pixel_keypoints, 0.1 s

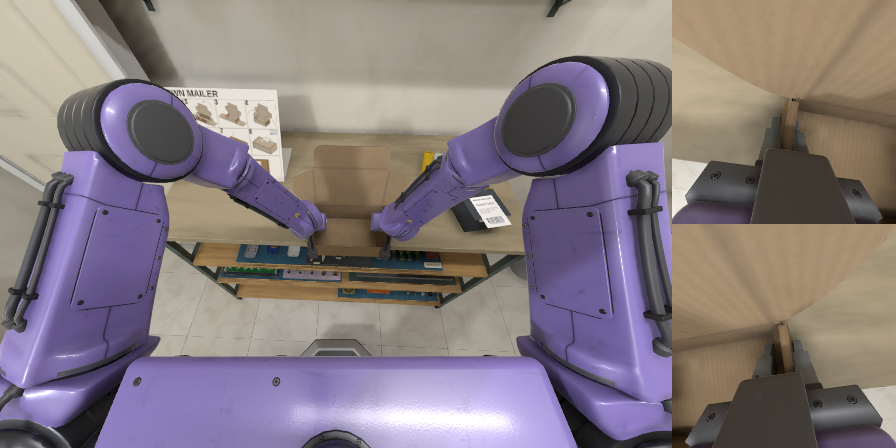R 146 -4 730, 0 1 100, 100 3 0, 27. L -73 -4 743, 2 3 100, 100 3 -2, 13. Base. Head 0 57. Camera 1496, 0 -54 -84

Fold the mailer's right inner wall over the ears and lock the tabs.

R554496505540497504551497504 L472498511480499509473499509 B500500500 E501499
